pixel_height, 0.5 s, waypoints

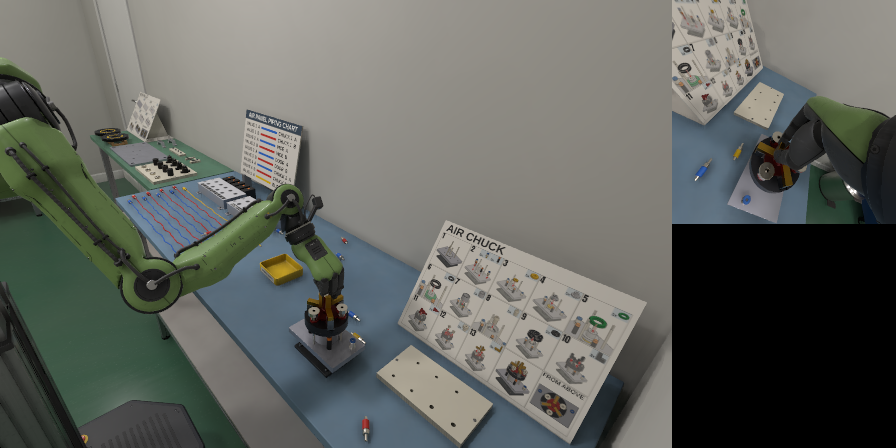R 2 502 633, 11 99 12, 65 2 -76, 1, tips 16 35 124, 16 57 125, 6 45 62, -10 43 56. Base. Camera 678, 1 47 89, 100 -3 0

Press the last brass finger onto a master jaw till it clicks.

R329291175498495499499t501510497i502489496m500499501r500500500 B500500500
